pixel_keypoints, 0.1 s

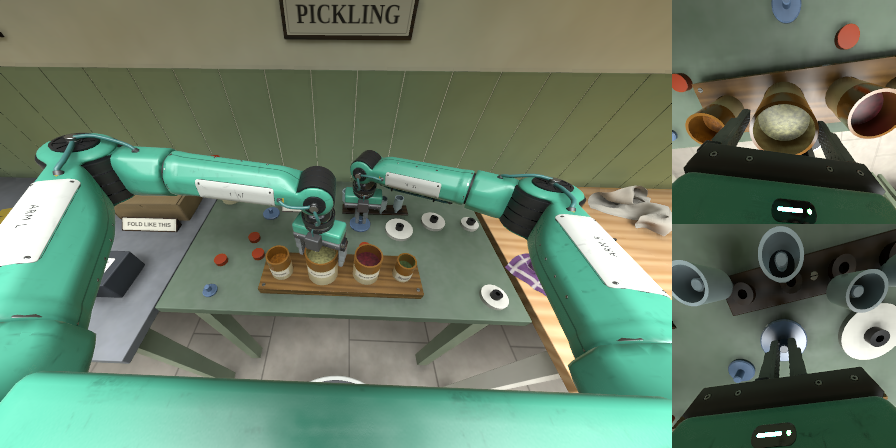R 84 -16 761, 0 66 75, 100 6 -6, 13. L -37 78 570, 0 67 74, 94 25 -22, 97. Base. Camera 589, 0 -67 -75

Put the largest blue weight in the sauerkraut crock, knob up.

R527439456520482461527483462 L480480443 B500500500
